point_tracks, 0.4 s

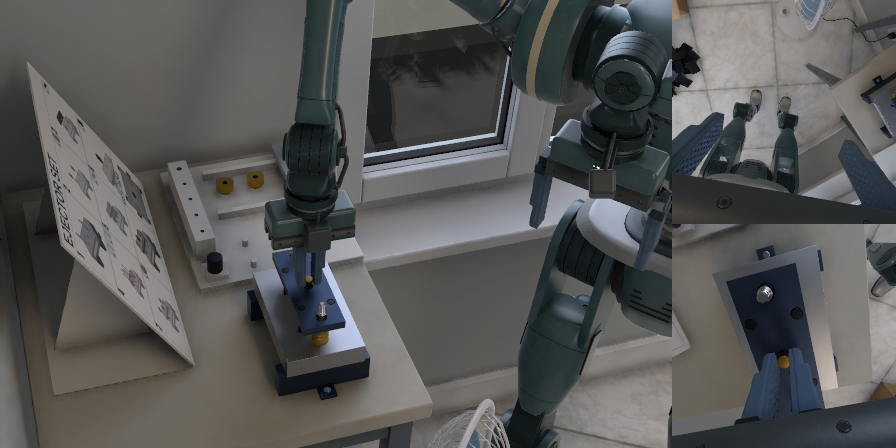R -38 69 1516, -4 78 63, 96 -15 25, 11. L 273 12 1207, -4 76 65, -85 -37 38, 110. Base. Camera 1171, 4 -76 -65
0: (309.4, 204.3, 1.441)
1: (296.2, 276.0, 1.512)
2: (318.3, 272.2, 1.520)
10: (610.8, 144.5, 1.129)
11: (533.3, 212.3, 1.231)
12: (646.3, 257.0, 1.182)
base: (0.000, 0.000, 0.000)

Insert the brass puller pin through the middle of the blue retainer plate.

0: (309.4, 207.9, 1.446)
1: (300.0, 278.5, 1.519)
2: (314.3, 276.1, 1.524)
10: (611.1, 144.5, 1.128)
11: (533.6, 212.2, 1.231)
12: (646.5, 257.0, 1.182)
